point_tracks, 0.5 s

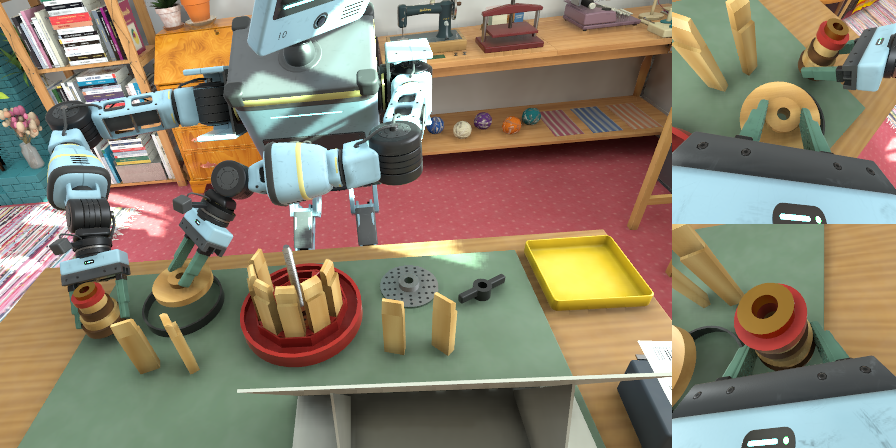R -450 180 827, 25 95 -21, -97 23 -11, 71. L -300 95 826, -52 86 5, -62 -42 66, 44. Base. Camera 644, -12 -79 -60
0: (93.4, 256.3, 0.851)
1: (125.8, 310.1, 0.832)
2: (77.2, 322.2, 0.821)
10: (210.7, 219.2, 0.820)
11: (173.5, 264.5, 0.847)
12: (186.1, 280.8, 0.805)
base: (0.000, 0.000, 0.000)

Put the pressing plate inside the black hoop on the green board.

0: (92.8, 255.1, 0.850)
1: (122.7, 309.6, 0.829)
2: (79.0, 320.4, 0.820)
10: (205.7, 228.1, 0.835)
11: (169.9, 272.3, 0.862)
12: (178.9, 286.6, 0.825)
